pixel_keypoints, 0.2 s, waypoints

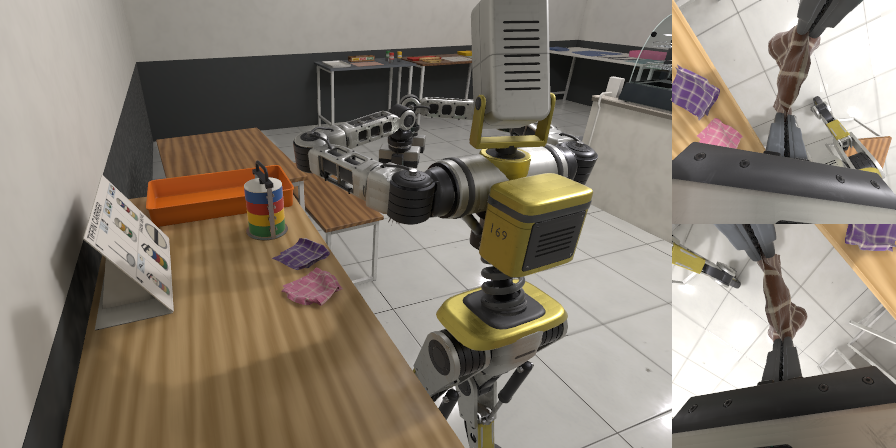R 217 -165 1368, -3 91 41, -96 -14 24, 2. L 184 -114 1275, 3 84 54, 96 13 -25, 3. Base. Camera 760, 0 -88 -48

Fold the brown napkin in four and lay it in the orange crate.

R570366501571422500561421502 L562385501562442501557441500 B511500500
